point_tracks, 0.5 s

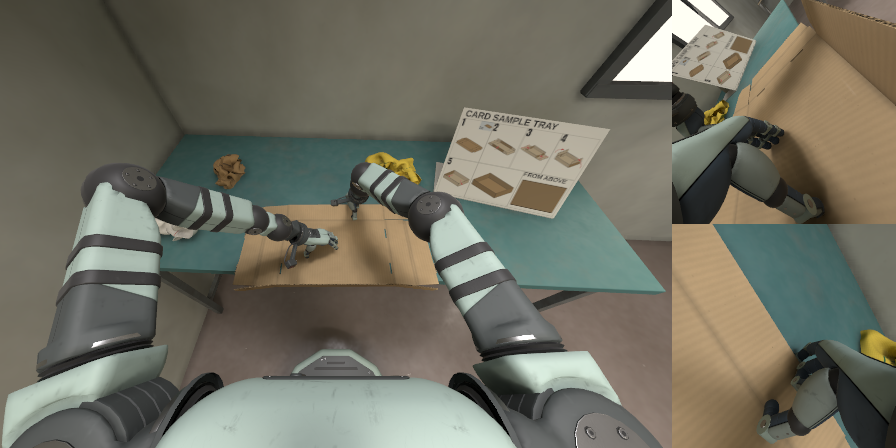R 56 -36 825, 5 77 64, -15 -63 76, 28, tips 13 12 91, 13 69 92, 5 37 63, -9 34 55. L -47 88 732, 3 56 83, -94 30 -17, 81, tips 13 8 102, 18 -89 104, 3 -88 105, -11 -90 102. Base. Head 0 55. Camera 1464, 0 -57 -82
0: (350.4, 184.2, 0.748)
1: (351.8, 217.1, 0.807)
2: (349.1, 209.2, 0.843)
3: (0.013, 0.012, 0.091)
4: (0.013, 0.069, 0.092)
5: (0.005, 0.037, 0.063)
6: (-0.009, 0.034, 0.055)
10: (317.0, 230.4, 0.633)
11: (305.4, 255.2, 0.724)
12: (335.0, 245.2, 0.741)
13: (0.013, 0.008, 0.102)
14: (0.018, -0.089, 0.104)
15: (0.003, -0.088, 0.105)
16: (-0.011, -0.090, 0.102)
base: (0.000, 0.000, 0.000)
head: (0.000, 0.959)

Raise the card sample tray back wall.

0: (351.1, 183.4, 0.723)
1: (352.2, 216.9, 0.785)
2: (349.6, 208.9, 0.819)
4: (0.013, 0.064, 0.091)
10: (315.7, 234.0, 0.643)
11: (305.6, 257.9, 0.733)
12: (331.4, 249.2, 0.750)
13: (0.017, 0.006, 0.102)
14: (0.018, -0.090, 0.105)
15: (0.004, -0.077, 0.107)
